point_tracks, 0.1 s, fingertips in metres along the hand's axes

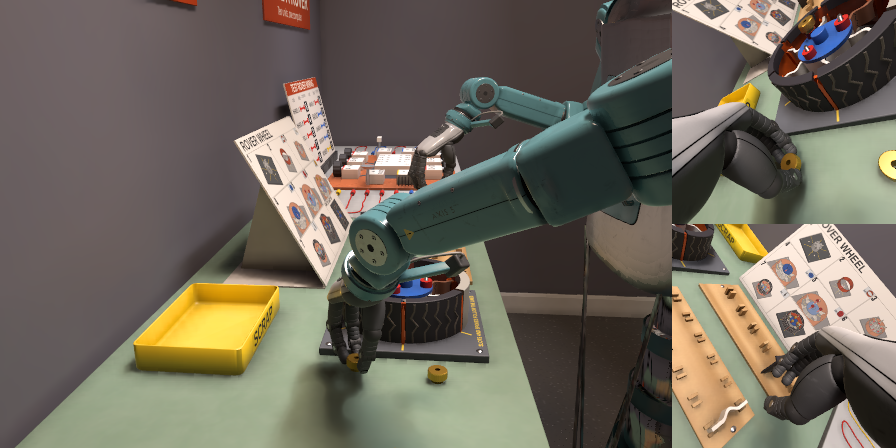R 212 -79 1273, 2 96 27, -98 8 -20, 24, tips 15 27 124, 24 66 125, 6 66 125. L 27 170 751, 3 96 28, 47 23 -85, 16, tips 14 -31 124, 24 -62 125, 6 -63 125. Base. Camera 387, -2 -96 -27
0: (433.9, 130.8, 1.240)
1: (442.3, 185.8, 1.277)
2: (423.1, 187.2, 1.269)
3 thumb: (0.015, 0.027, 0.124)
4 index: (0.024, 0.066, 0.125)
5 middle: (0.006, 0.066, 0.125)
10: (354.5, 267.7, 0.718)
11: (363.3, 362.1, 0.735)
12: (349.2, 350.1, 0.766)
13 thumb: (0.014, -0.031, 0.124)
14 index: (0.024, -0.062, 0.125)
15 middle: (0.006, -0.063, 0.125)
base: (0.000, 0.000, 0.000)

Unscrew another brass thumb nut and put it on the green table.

0: (433.9, 130.8, 1.240)
1: (442.3, 185.7, 1.277)
2: (423.1, 187.1, 1.269)
10: (354.4, 276.1, 0.721)
11: (360.4, 367.4, 0.744)
12: (352.2, 360.0, 0.763)
13 thumb: (0.016, -0.048, 0.119)
14 index: (0.022, -0.052, 0.122)
15 middle: (0.006, -0.056, 0.123)
